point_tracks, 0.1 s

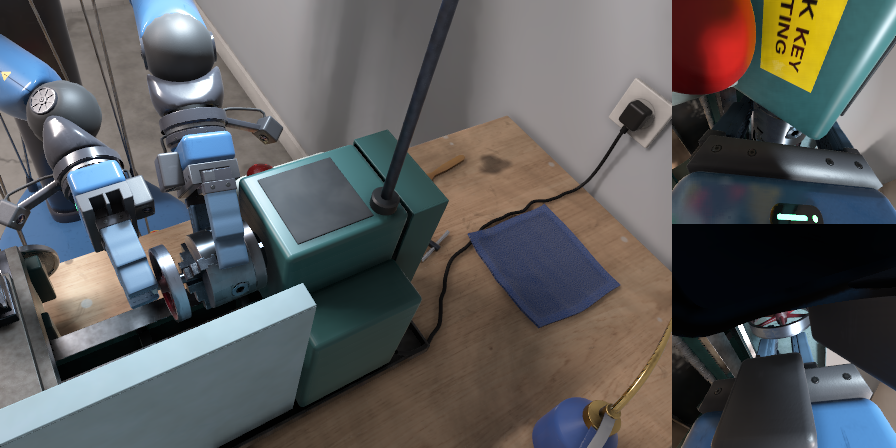R -194 63 540, 48 82 -30, 24 -45 -86, 22. L -120 35 573, 21 98 -1, 41 -10 -91, 81. Camera 682, 14 -62 -78
0: (96.8, 189.0, 0.575)
1: (140.8, 293.5, 0.558)
2: (138.1, 278.6, 0.522)
10: (197.7, 144.6, 0.574)
11: (232.3, 253.5, 0.527)
12: (211.2, 257.8, 0.619)

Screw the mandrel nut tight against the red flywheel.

0: (96.4, 188.4, 0.573)
1: (140.0, 290.6, 0.548)
2: (138.7, 283.0, 0.529)
10: (197.9, 145.0, 0.574)
11: (230.9, 254.4, 0.531)
12: (212.6, 257.9, 0.615)
